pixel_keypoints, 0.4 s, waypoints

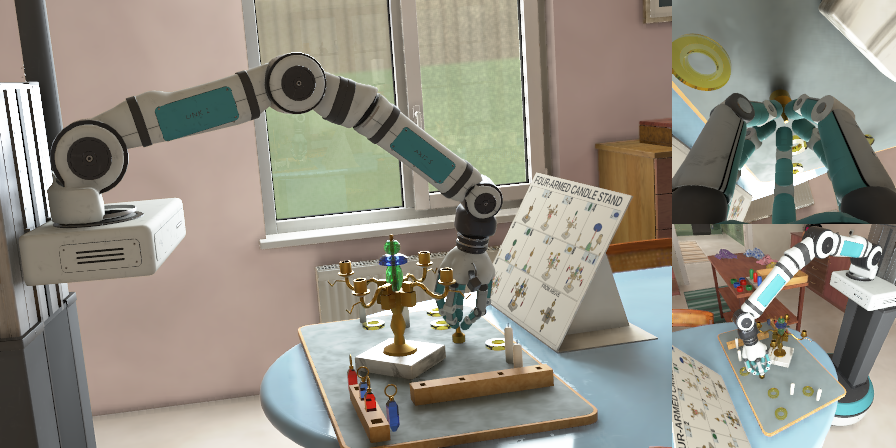R 240 185 1633, -10 93 34, -55 -34 77, 17, tips 0 -16 147, 15 -5 146, 10 13 146, -9 13 147, -15 -5 147. Base. Camera 543, -9 -98 -17

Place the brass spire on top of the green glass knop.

R630563502626652503615642500t500501500i499500500m499499500r501499500l501500500 B500500500
